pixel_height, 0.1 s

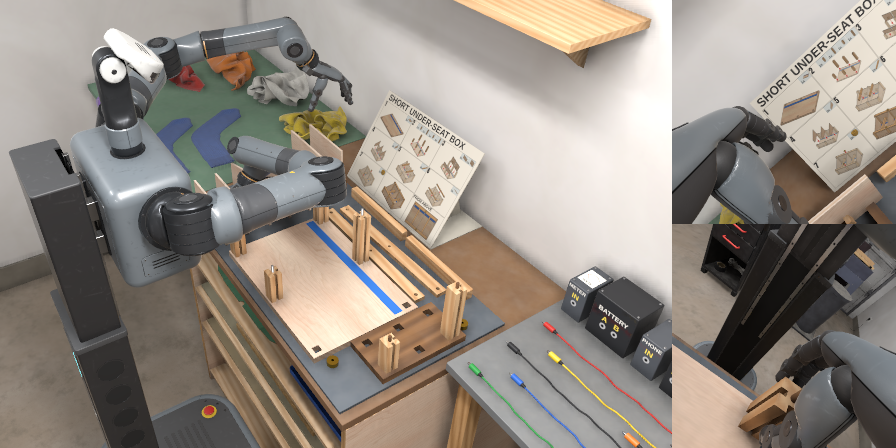R -256 1104 1337, 0 100 -1, -83 0 -56, 46, tips 17 15 124, 26 79 125, 6 78 124, -13 40 66. L -10 907 1691, 0 100 0, -89 0 -45, 96, tips 17 13 122, 29 -106 123, 6 -107 125, -18 -107 121. Base. Camera 1196, 0 62 78, 100 -1 0

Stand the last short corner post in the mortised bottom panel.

R234228110500500500501t500499500i500500500m500500500r500500500 L329102289t500500500i500500500m500500500r500500500 B500500500
